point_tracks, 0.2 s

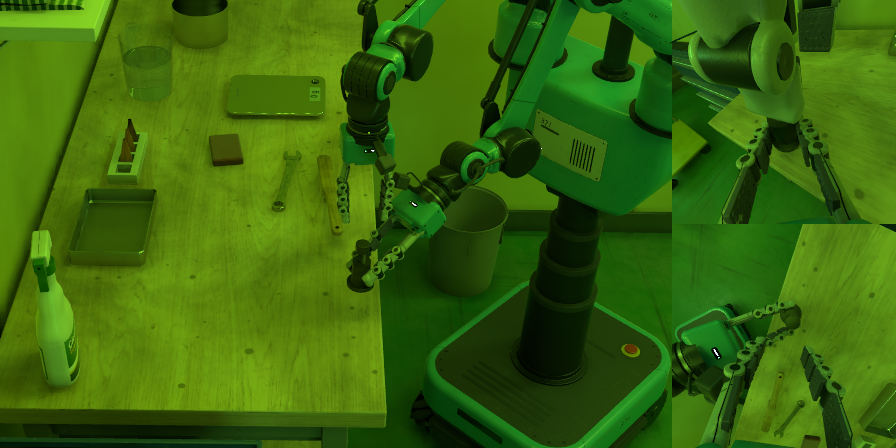R 48 -24 1807, -2 79 61, -99 7 -11, 52. L 50 76 1847, -69 72 -13, -63 -49 61, 30. Camera 1275, 2 -79 -61
0: (365.7, 149.1, 1.733)
1: (384.4, 207.2, 1.811)
2: (342.3, 210.0, 1.803)
10: (411.0, 217.3, 1.863)
11: (354.6, 259.8, 1.862)
12: (373.2, 274.7, 1.832)

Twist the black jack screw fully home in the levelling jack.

0: (360.1, 122.6, 1.758)
1: (378.9, 180.8, 1.836)
2: (337.3, 183.6, 1.828)
10: (399.2, 232.3, 1.832)
11: (343.4, 276.8, 1.828)
12: (358.7, 289.3, 1.803)
